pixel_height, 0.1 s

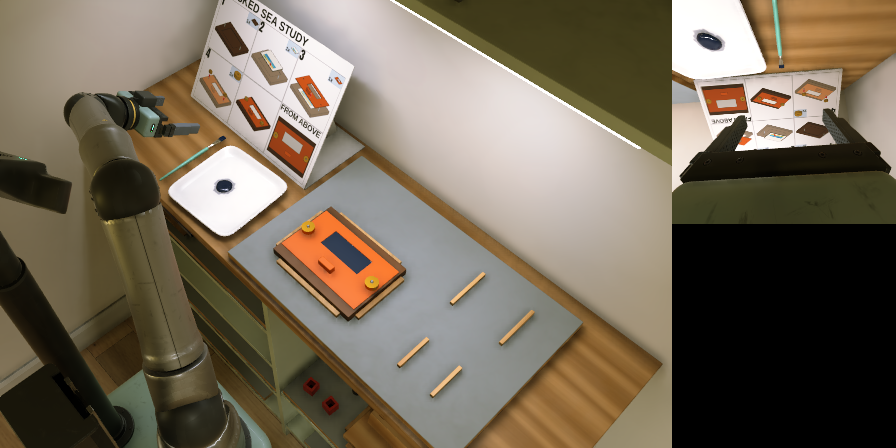R -341 1050 1101, 57 57 59, -72 0 70, 110. Base. Camera 1203, 0 79 61, 100 0 0

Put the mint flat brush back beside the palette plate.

R174113155500500500500 B500500500
